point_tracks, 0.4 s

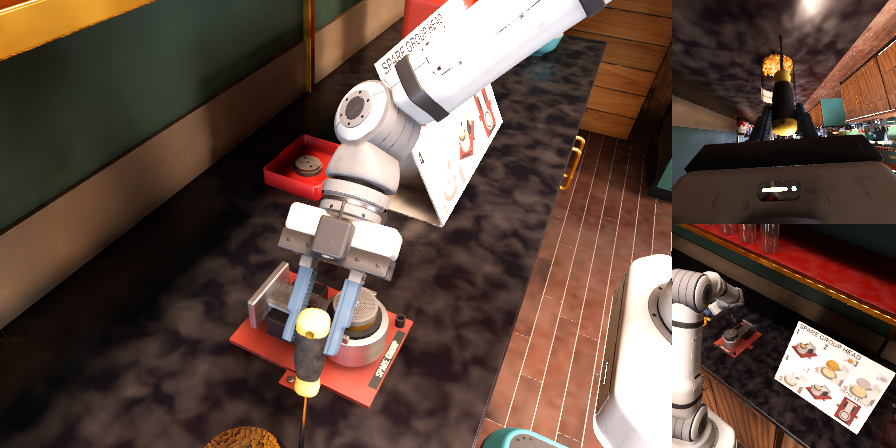R -23 109 508, -29 95 -10, 93 26 -26, 33. Base. Camera 1506, 2 -76 -65
0: (347.3, 218.4, 0.520)
1: (287.6, 326.0, 0.514)
2: (336.8, 342.9, 0.501)
base: (0.000, 0.000, 0.000)

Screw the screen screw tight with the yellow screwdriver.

0: (339.0, 220.5, 0.496)
1: (302.4, 335.1, 0.513)
2: (321.0, 341.3, 0.507)
